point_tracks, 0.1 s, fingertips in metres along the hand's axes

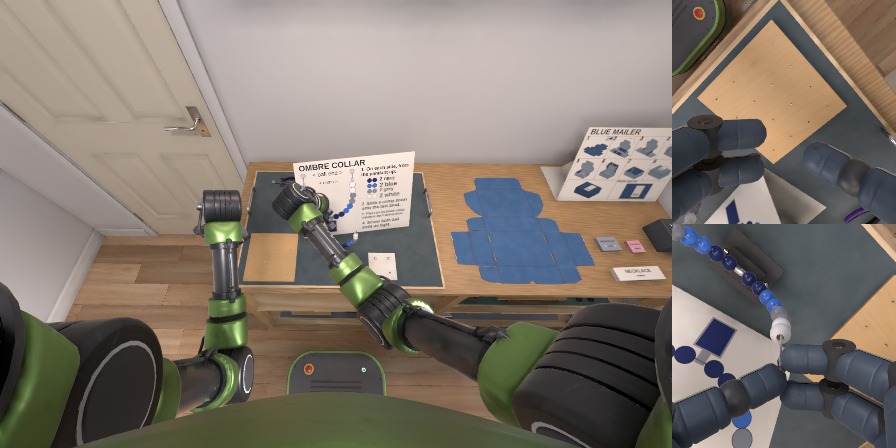R -59 13 891, 0 50 87, -71 61 -35, 0, tips 0 -7 129, 12 7 131, -12 4 130. L -294 28 814, 0 50 87, -66 -65 38, 20, tips 0 19 130, 12 -18 130, -12 -18 131. Base. Camera 1769, 0 -50 -87
0: (314.5, 206.6, 0.787)
1: (319.1, 225.1, 0.894)
2: (314.6, 228.9, 0.887)
3 thumb: (0.000, -0.007, 0.129)
4 index: (0.012, 0.007, 0.131)
5 middle: (-0.012, 0.004, 0.130)
10: (221.9, 210.5, 0.710)
11: (232.8, 227.8, 0.822)
12: (239.8, 236.9, 0.806)
13 thumb: (0.000, 0.019, 0.130)
14 index: (0.012, -0.018, 0.130)
15 middle: (-0.012, -0.018, 0.131)
base: (0.000, 0.000, 0.000)

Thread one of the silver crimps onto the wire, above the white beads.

0: (314.6, 207.7, 0.792)
1: (319.3, 225.9, 0.900)
2: (314.7, 229.7, 0.892)
3 thumb: (0.000, -0.006, 0.128)
4 index: (0.012, 0.004, 0.129)
10: (221.9, 210.5, 0.710)
11: (232.7, 227.8, 0.822)
12: (239.8, 236.9, 0.807)
14 index: (0.012, -0.017, 0.130)
